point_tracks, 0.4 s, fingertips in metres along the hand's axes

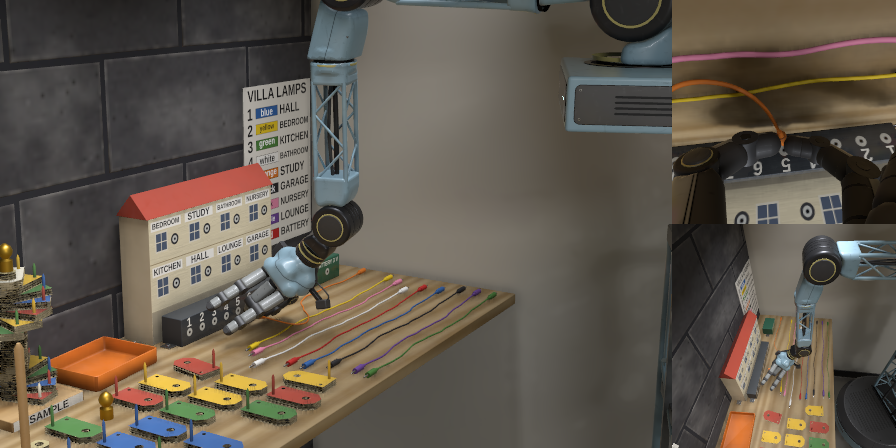R -160 184 2167, -59 68 44, -56 5 -83, 2, tips 0 -16 159, 30 126 156, 0 10 159, -30 126 155. Base. Camera 709, 0 -97 -23
0: (290.0, 274.6, 2.114)
1: (259.8, 312.5, 2.176)
2: (253.0, 313.8, 2.158)
3 thumb: (0.000, -0.016, 0.159)
4 index: (0.030, 0.126, 0.156)
5 middle: (0.000, 0.010, 0.159)
6 ring: (-0.030, 0.126, 0.155)
base: (0.000, 0.000, 0.000)

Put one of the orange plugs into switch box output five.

0: (282.7, 272.9, 2.116)
1: (254.2, 310.1, 2.182)
2: (247.5, 311.1, 2.167)
3 thumb: (0.000, 0.003, 0.146)
4 index: (0.030, 0.126, 0.155)
5 middle: (0.000, -0.014, 0.142)
